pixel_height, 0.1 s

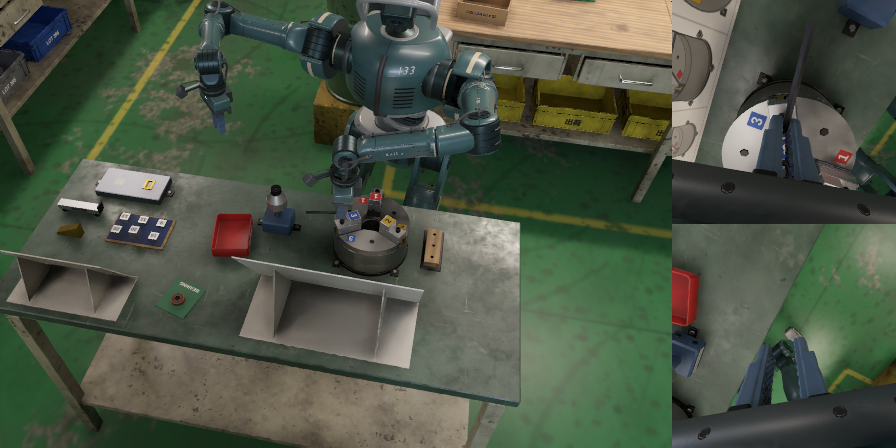R -318 1120 1342, -1 100 -1, -50 1 87, 22. L 20 1155 1050, -4 100 2, 2 -2 100, 5. Base. Camera 1326, 1 75 66, 100 -1 0

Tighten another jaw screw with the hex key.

R219125206 L340212169500502499495 B500500500
